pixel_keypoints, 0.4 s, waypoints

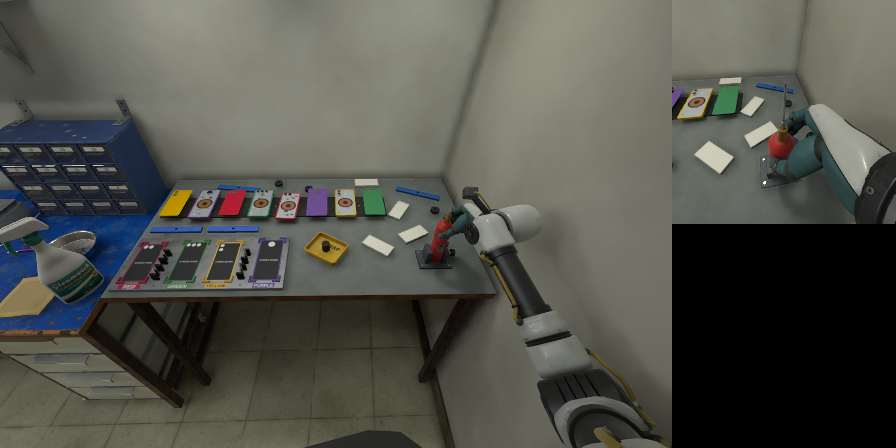R 296 14 788, -49 45 75, 44 -62 65, 37, tips 16 20 125, 24 72 125, 6 72 126, -10 40 66, -21 39 60. Base. Head -13 42. Camera 682, 0 -73 -69

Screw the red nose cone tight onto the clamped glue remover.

R645474501606513508608500493t501527492i499487497m500487495r500500495l501501495 B500500500
